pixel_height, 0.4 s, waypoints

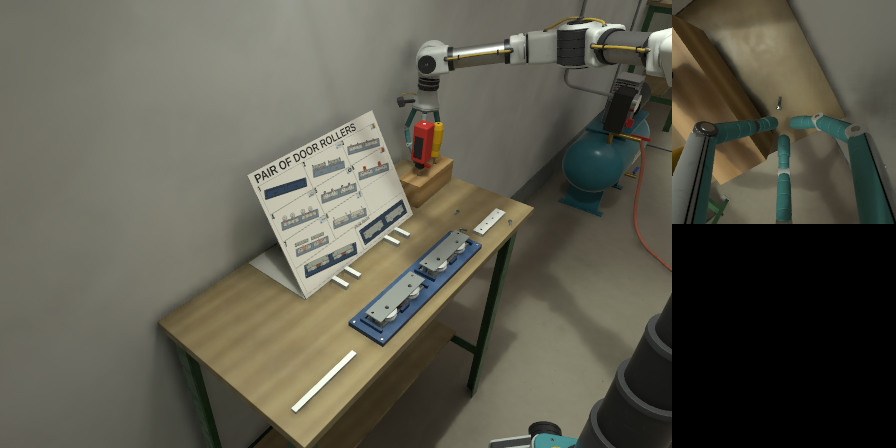R 243 743 1349, -5 99 -10, 19 10 98, 16, tips 0 -15 200, 13 7 199, -12 7 199. Base. Camera 801, -1 60 80, 100 1 0

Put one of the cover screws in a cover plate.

R413170012500500499499i501500500m500500500 B500500500
